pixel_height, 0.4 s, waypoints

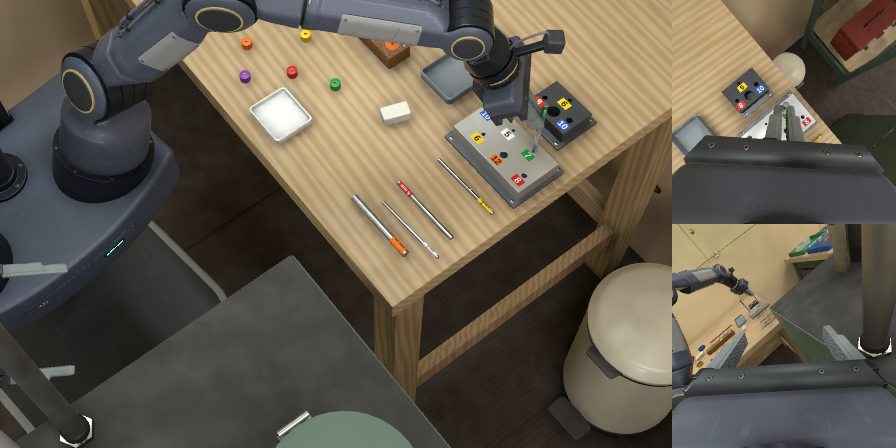R -375 1145 480, 94 28 20, 8 39 -92, 110. L 234 1263 830, 49 87 -6, -14 0 -99, 6. Camera 1383, -4 88 47, 100 4 0

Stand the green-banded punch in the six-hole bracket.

R059319238500500500500 L533118116500500500494
